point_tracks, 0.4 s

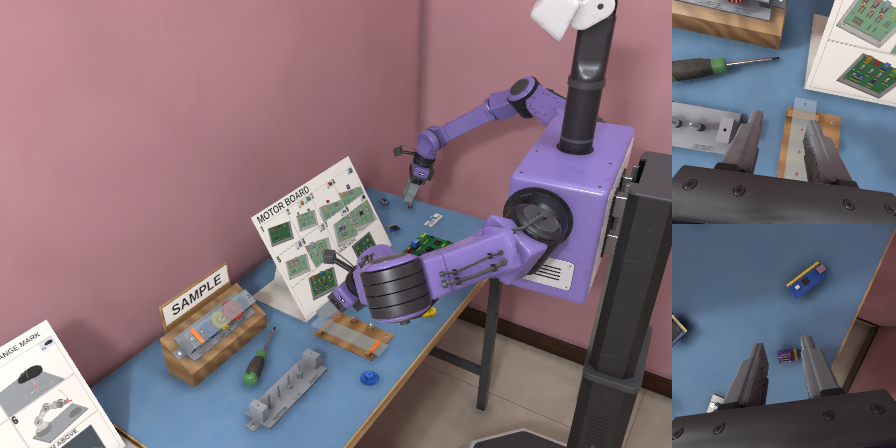R 240 -95 1978, -30 81 50, 5 -51 86, 37. L -13 191 1371, -49 49 72, 57 -44 69, 45. Base. Camera 987, -4 -86 -51
0: (420.8, 163.2, 1.918)
1: (407.7, 198.4, 1.953)
2: (406.8, 190.4, 2.002)
10: (356.2, 284.0, 1.285)
11: (337.3, 298.5, 1.393)
12: (321.0, 313.7, 1.348)
base: (0.000, 0.000, 0.000)

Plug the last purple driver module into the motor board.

0: (420.7, 166.2, 1.923)
1: (407.5, 201.0, 1.960)
2: (406.7, 193.4, 2.006)
10: (356.3, 284.1, 1.285)
11: (337.3, 298.6, 1.393)
12: (321.1, 313.8, 1.348)
